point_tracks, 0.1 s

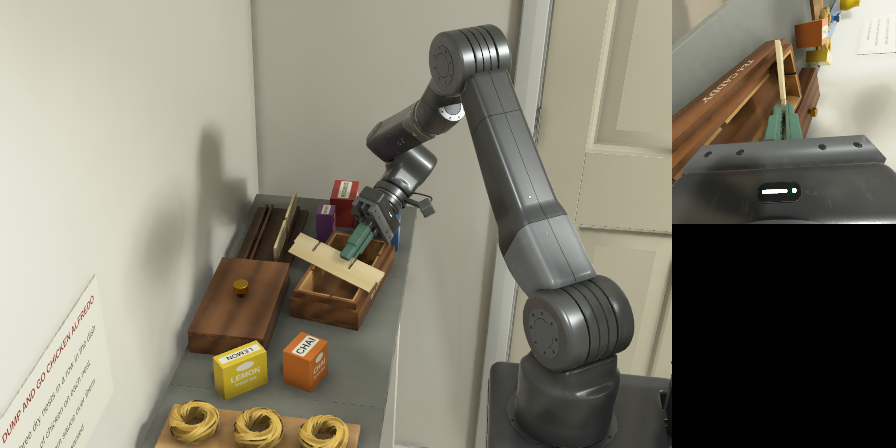R 24 58 1764, -55 78 -30, -32 -53 -78, 4. Base. Camera 1051, 0 -85 -52
0: (382.8, 203.9, 1.800)
1: (349.9, 257.7, 1.773)
2: (345.8, 251.0, 1.754)
base: (0.000, 0.000, 0.000)

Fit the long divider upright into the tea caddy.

0: (385.1, 189.2, 1.788)
1: (352.1, 243.0, 1.761)
2: (348.5, 237.3, 1.745)
